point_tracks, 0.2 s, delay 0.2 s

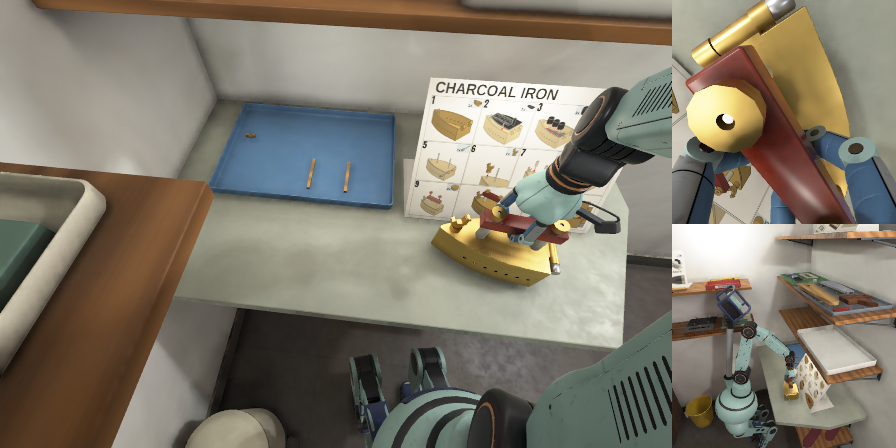R 344 10 567, 0 51 86, -96 23 -14, 1, tips 0 -11 143, 9 5 142, -4 1 140. Base. Head -7 59. Camera 597, 0 -52 -86
0: (551.4, 190.9, 0.464)
1: (516.4, 226.7, 0.569)
2: (507.2, 229.2, 0.566)
3: (0.000, -0.011, 0.143)
4: (0.009, 0.005, 0.142)
5: (-0.004, 0.001, 0.140)
base: (0.000, 0.000, 0.000)
head: (-0.114, 1.029)

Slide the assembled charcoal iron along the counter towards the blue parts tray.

0: (551.7, 190.6, 0.463)
1: (516.5, 226.5, 0.568)
2: (507.4, 229.0, 0.565)
3: (0.000, -0.006, 0.142)
4: (0.001, -0.001, 0.138)
5: (-0.002, 0.002, 0.140)
